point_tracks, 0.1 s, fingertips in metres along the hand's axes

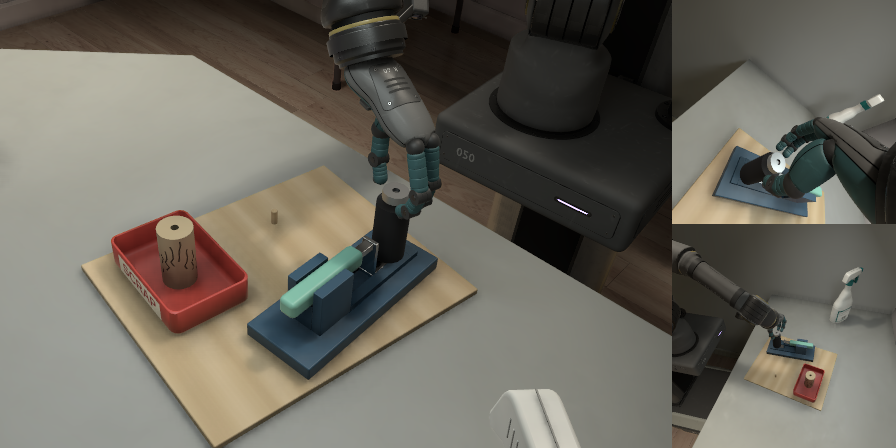R 53 -31 645, -8 76 65, 48 60 -64, 34, tips 12 16 104, 20 63 105, 5 63 105. Camera 1259, 6 -76 -65
0: (415.1, 66.8, 0.567)
1: (378.7, 170.8, 0.662)
2: (411.2, 205.9, 0.627)
3 thumb: (0.012, 0.016, 0.104)
4 index: (0.020, 0.063, 0.105)
5 middle: (0.005, 0.063, 0.105)

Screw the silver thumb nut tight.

0: (413.5, 65.9, 0.569)
1: (370.9, 179.6, 0.653)
2: (420.4, 197.0, 0.638)
3 thumb: (0.012, 0.021, 0.104)
4 index: (0.020, 0.058, 0.105)
5 middle: (0.005, 0.058, 0.105)
